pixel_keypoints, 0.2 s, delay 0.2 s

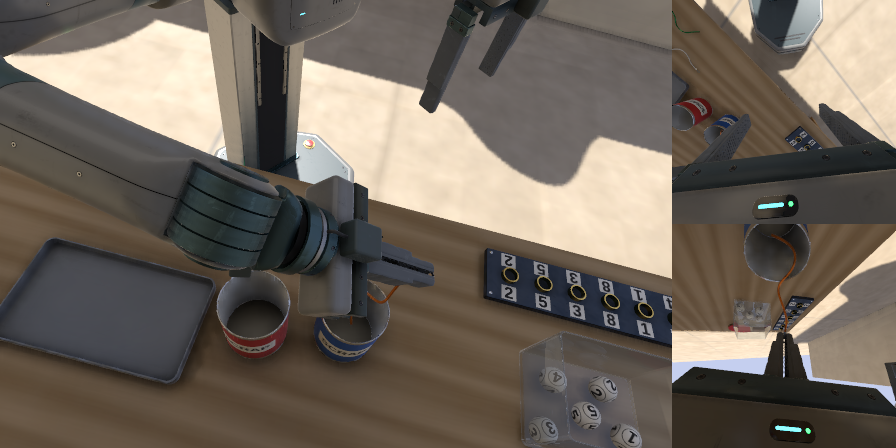R 101 60 478, 72 26 64, 4 -94 34, 4. L 178 -201 568, -13 51 85, 74 -52 43, 128. Camera 662, 13 -51 -85

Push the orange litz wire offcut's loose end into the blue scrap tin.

R502582615567617599566595595 L664162500653261500590317500
